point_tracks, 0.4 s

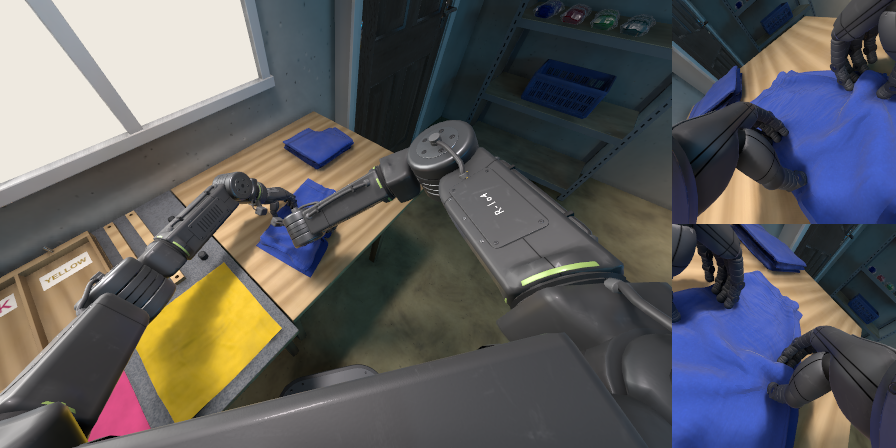R -53 24 709, -9 53 84, 44 -74 51, 26, tips 13 23 104, 18 60 105, 3 62 105, -10 57 102, -23 58 92. L -154 -33 749, 12 64 76, -64 63 -43, 49, tips 13 -8 105, 18 -70 105, 4 -70 105, -10 -72 102, -23 -71 92. Base. Head -11 54. Camera 603, 0 -59 -81
0: (318.2, 207.3, 0.608)
1: (313.3, 237.2, 0.697)
2: (320.7, 225.3, 0.721)
3: (0.013, 0.023, 0.104)
4: (0.018, 0.060, 0.105)
5: (0.003, 0.062, 0.105)
6: (-0.010, 0.057, 0.102)
7: (-0.023, 0.058, 0.092)
10: (272.9, 182.8, 0.657)
11: (276.8, 219.5, 0.734)
12: (293.2, 205.7, 0.764)
13: (0.013, -0.008, 0.105)
14: (0.018, -0.070, 0.105)
15: (0.004, -0.070, 0.105)
16: (-0.010, -0.072, 0.102)
17: (-0.023, -0.071, 0.092)
base: (0.000, 0.000, 0.000)
head: (-0.199, 0.942)

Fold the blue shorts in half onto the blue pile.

0: (318.2, 208.2, 0.611)
1: (311.7, 240.5, 0.695)
2: (322.1, 223.8, 0.728)
3: (0.012, 0.011, 0.105)
4: (0.018, 0.068, 0.105)
5: (0.003, 0.068, 0.105)
6: (-0.010, 0.068, 0.102)
7: (-0.023, 0.069, 0.092)
10: (273.1, 183.7, 0.661)
11: (282.4, 215.6, 0.747)
12: (288.1, 210.9, 0.757)
13: (0.015, -0.042, 0.096)
14: (0.018, -0.053, 0.103)
15: (0.004, -0.060, 0.104)
16: (-0.010, -0.063, 0.102)
17: (-0.023, -0.064, 0.092)
